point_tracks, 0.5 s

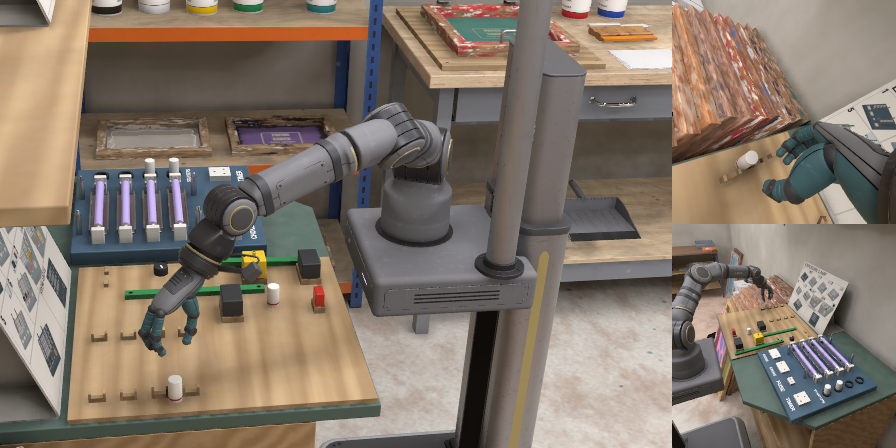R -241 176 1538, -5 88 47, -80 24 -55, 31, tips 12 17 104, 18 61 105, 3 61 105. Base. Camera 969, 5 -89 -46
0: (170.4, 272.5, 1.482)
1: (187.5, 336.9, 1.552)
2: (156.8, 347.5, 1.524)
3: (0.012, 0.017, 0.104)
4: (0.018, 0.061, 0.105)
5: (0.003, 0.061, 0.105)
base: (0.000, 0.000, 0.000)

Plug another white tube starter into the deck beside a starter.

0: (171.7, 288.9, 1.462)
1: (188.4, 353.3, 1.533)
2: (158.8, 365.3, 1.503)
